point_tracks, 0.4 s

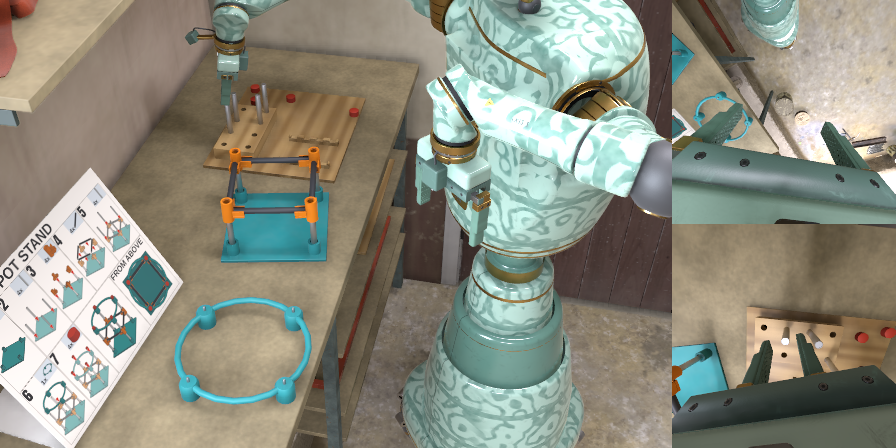R -258 -301 1998, -15 76 63, -9 -65 76, 34. L 171 -12 1291, 3 75 66, 57 53 -63, 110. Base. Camera 1228, -4 -75 -66
0: (227.8, 48.4, 1.922)
1: (224.3, 100.3, 1.977)
2: (224.5, 87.9, 2.018)
10: (453.0, 150.6, 1.212)
11: (477.5, 237.9, 1.251)
12: (420.9, 193.1, 1.332)
base: (0.000, 0.000, 0.000)

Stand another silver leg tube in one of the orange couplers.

0: (230.0, 57.8, 1.939)
1: (226.5, 109.1, 1.995)
2: (226.7, 96.6, 2.036)
10: (453.1, 150.6, 1.212)
11: (477.6, 238.0, 1.251)
12: (420.9, 193.1, 1.332)
base: (0.000, 0.000, -0.001)
